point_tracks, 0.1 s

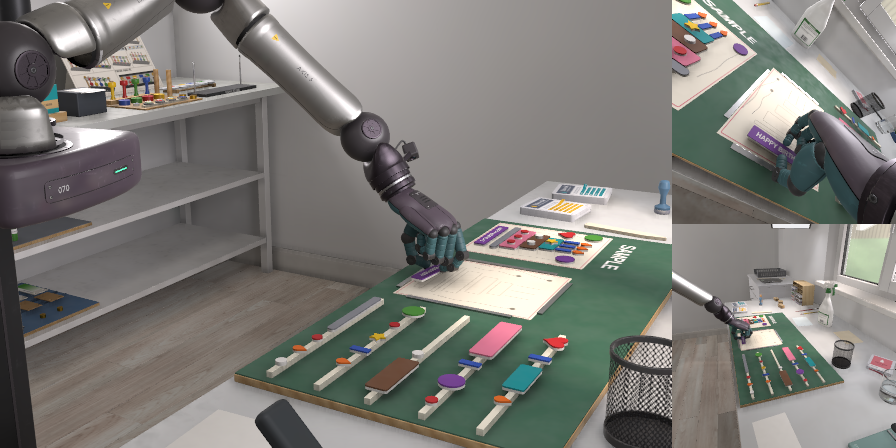R 153 76 1345, 2 96 27, 85 13 -51, 7, tips 18 31 107, 18 61 108, 6 45 64, -10 42 57, -22 41 52. Camera 1216, -1 -96 -28
0: (434.5, 196.9, 1.312)
1: (425.5, 270.5, 1.352)
2: (441.4, 273.3, 1.338)
3: (0.018, 0.031, 0.107)
4: (0.018, 0.061, 0.108)
5: (0.006, 0.045, 0.064)
6: (-0.010, 0.042, 0.057)
7: (-0.022, 0.041, 0.052)

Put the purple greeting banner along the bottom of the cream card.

0: (434.5, 200.9, 1.315)
1: (427.5, 274.5, 1.353)
2: (439.2, 276.6, 1.343)
3: (0.018, 0.034, 0.105)
4: (0.018, 0.057, 0.106)
6: (-0.011, 0.042, 0.057)
7: (-0.021, 0.041, 0.052)
